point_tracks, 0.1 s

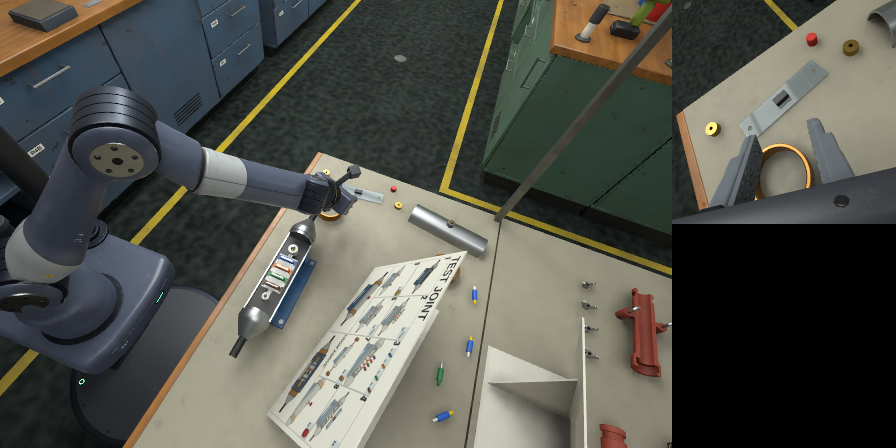R 25 -83 876, 35 -10 93, 75 63 -21, 42. Base. Camera 785, 8 -56 -83
0: (327.5, 192.6, 0.764)
1: (335.7, 184.8, 0.882)
2: (353.1, 199.0, 0.869)
base: (0.000, 0.000, 0.000)

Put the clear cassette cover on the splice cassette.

0: (339.8, 188.8, 0.792)
1: (341.2, 181.3, 0.911)
2: (360.3, 192.3, 0.901)
